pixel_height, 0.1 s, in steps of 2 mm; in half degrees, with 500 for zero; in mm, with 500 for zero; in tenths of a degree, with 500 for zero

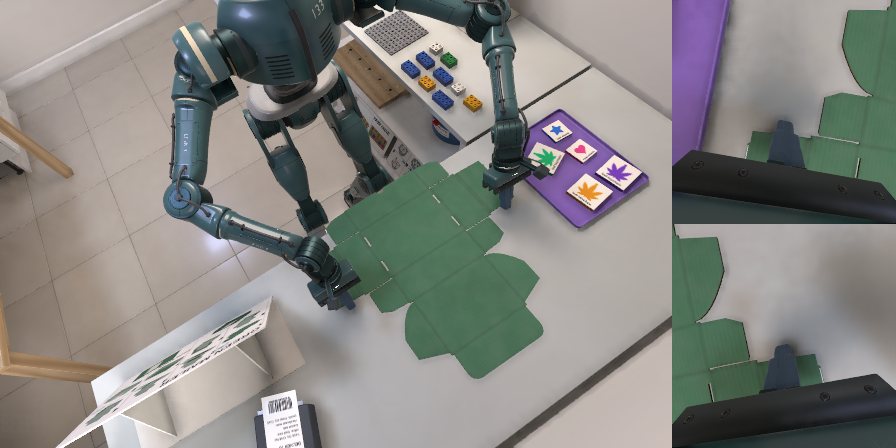R -104 950 244, 27 92 -29, -86 10 -51, 0. L 309 950 492, 12 92 -37, -86 -9 -50, 0. Base. Camera 1765, -13 89 44, 99 14 0

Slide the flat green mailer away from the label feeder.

R341291407501500500501 L495193407501500501500
